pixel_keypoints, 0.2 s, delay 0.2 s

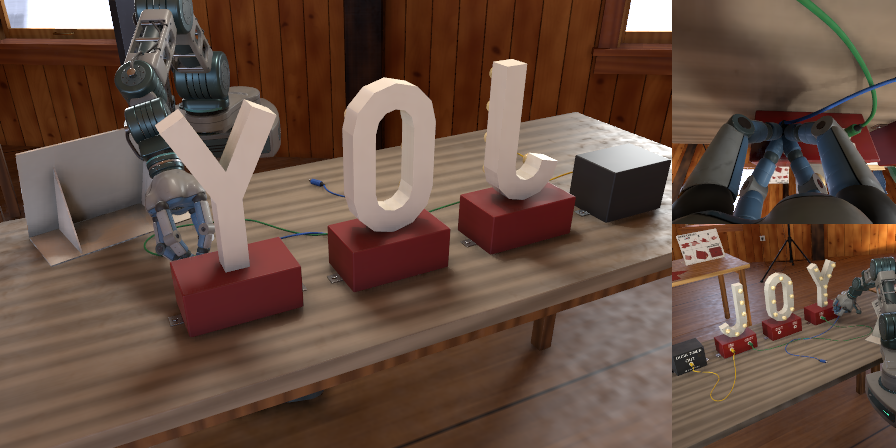R -239 62 1053, 34 93 -15, 86 -37 -35, 4, tips 0 -16 155, 14 0 155, 0 6 159, -10 0 159. Base. Camera 599, -3 -88 -47

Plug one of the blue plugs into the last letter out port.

R340456496352560498370547492t500495503i507500502m500514498r489500499 B500500500
